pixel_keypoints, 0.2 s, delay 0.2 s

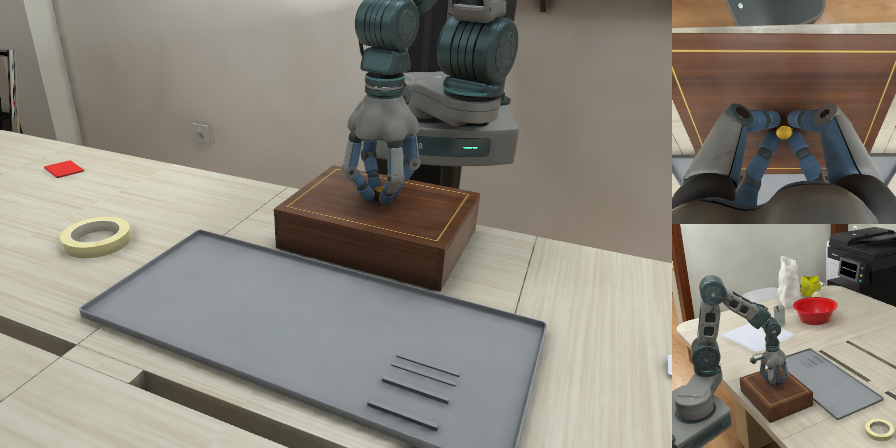R 74 -57 910, 0 89 45, 32 43 -84, 21, tips 0 -20 157, 20 0 158, 0 20 157, -20 0 157. Base. Camera 465, 1 -89 -46

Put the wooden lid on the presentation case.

R546333495537431500550448491t500495500i506500500m500505500r495500500 B500500500
